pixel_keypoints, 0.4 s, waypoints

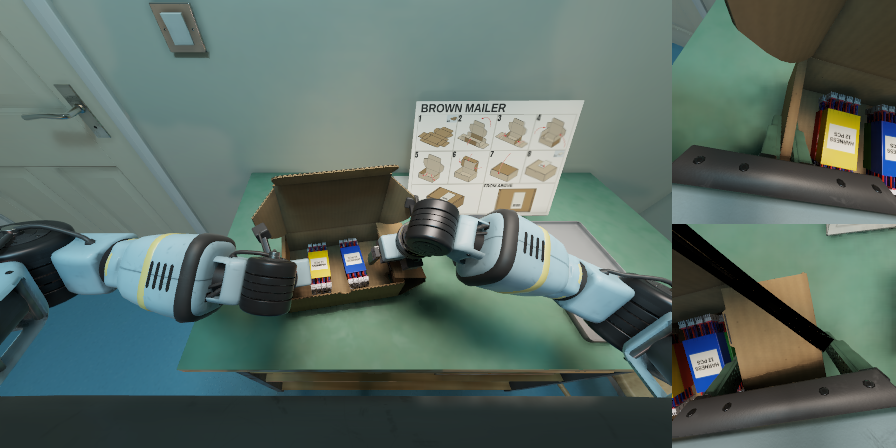R 138 79 554, -6 35 93, 99 -13 11, 100. L -113 106 529, -9 10 99, 99 -13 10, 9. Base. Head 0 50. Camera 502, 0 -65 -76

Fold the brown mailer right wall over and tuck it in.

R562531500 L443579509456568506446570508 B500500500
